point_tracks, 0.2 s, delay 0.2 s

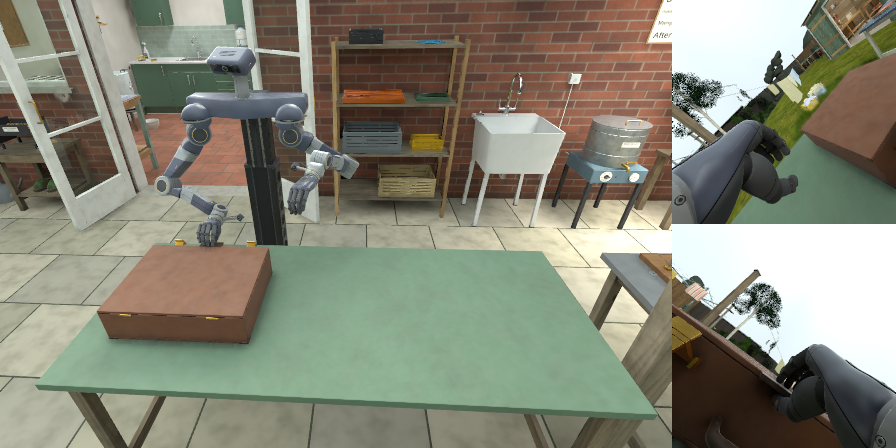R -493 85 1455, 6 89 -45, 6 -46 -89, 15, tips 15 32 124, 21 62 125, 4 62 125, -12 63 122, -28 65 109. L -146 -49 1357, -12 99 7, 43 -2 90, 30, tips 15 -24 124, 21 -70 125, 4 -69 125, -12 -70 121, -27 -72 109. Base. Camera 1744, -2 -85 -52
0: (214.0, 217.7, 1.509)
1: (212.3, 246.1, 1.471)
2: (210.1, 242.5, 1.439)
3: (0.015, 0.032, 0.124)
4: (0.021, 0.062, 0.125)
5: (0.004, 0.062, 0.125)
6: (-0.012, 0.063, 0.122)
7: (-0.028, 0.065, 0.109)
10: (299.2, 177.5, 1.348)
11: (299.2, 209.9, 1.379)
12: (292.1, 209.7, 1.334)
13: (0.015, -0.024, 0.124)
14: (0.021, -0.070, 0.125)
15: (0.004, -0.069, 0.125)
16: (-0.012, -0.070, 0.121)
17: (-0.027, -0.072, 0.109)
base: (0.000, 0.000, 0.000)

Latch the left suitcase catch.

0: (214.8, 219.7, 1.497)
1: (213.2, 248.3, 1.458)
2: (211.0, 244.8, 1.427)
3: (0.015, 0.031, 0.124)
5: (0.003, 0.062, 0.126)
10: (299.1, 177.3, 1.348)
11: (299.2, 209.7, 1.380)
12: (291.9, 209.5, 1.334)
13: (0.014, -0.024, 0.124)
15: (0.004, -0.070, 0.125)
16: (-0.012, -0.069, 0.121)
base: (-0.012, -0.009, 0.002)
